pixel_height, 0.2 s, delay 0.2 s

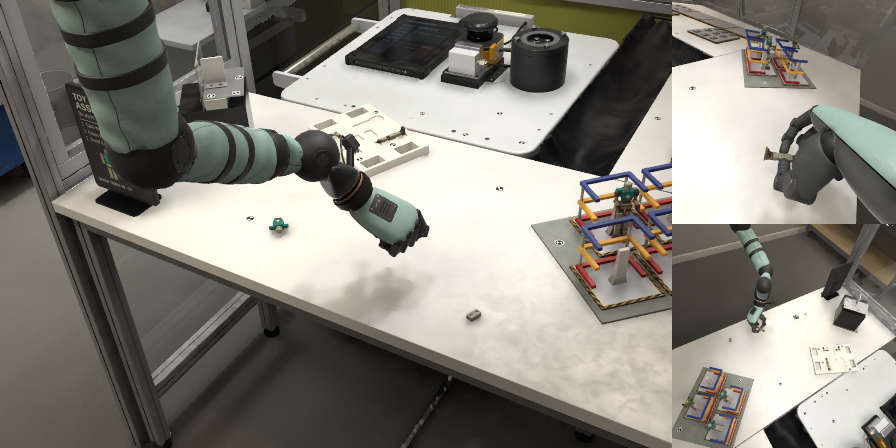R 38 788 1018, 5 94 35, 92 9 -38, 0, tips 16 35 108, 22 55 109, 5 45 63, -12 43 55, -28 40 51. Base. Camera 847, -5 59 81, 100 8 0

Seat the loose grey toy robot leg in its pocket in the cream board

R400236064499533500501t501505498i500495497m500500500r500500500l500500500 B500500500
